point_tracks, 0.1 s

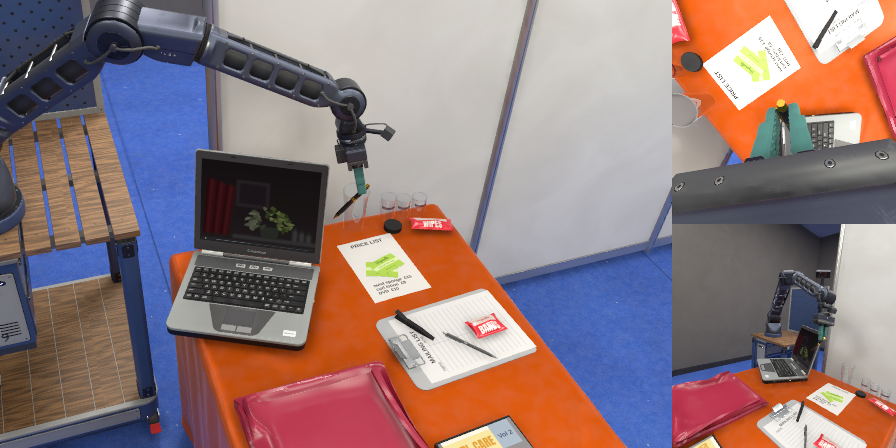R 60 -88 1795, 17 85 50, 7 50 -87, 13. Camera 2087, 7 -77 -63
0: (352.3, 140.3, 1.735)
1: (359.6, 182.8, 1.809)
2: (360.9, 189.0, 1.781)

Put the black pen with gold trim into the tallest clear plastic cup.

0: (347.1, 128.7, 1.802)
1: (362.7, 169.5, 1.868)
2: (362.3, 173.3, 1.851)
